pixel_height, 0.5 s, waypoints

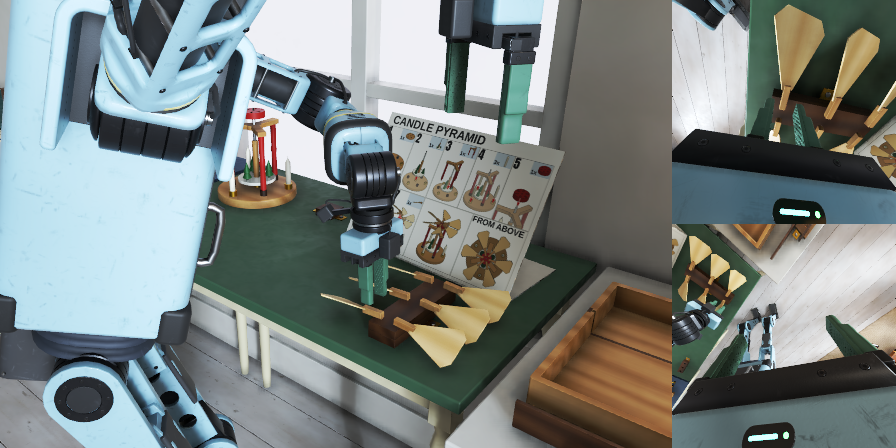R 146 157 621, 0 100 0, 25 0 -97, 110. L 65 536 915, 5 100 -4, 64 0 77, 28. Base. Camera 613, 0 41 91, 100 0 0

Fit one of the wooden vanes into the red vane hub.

R479114456 L372307045501500500500 B500500500
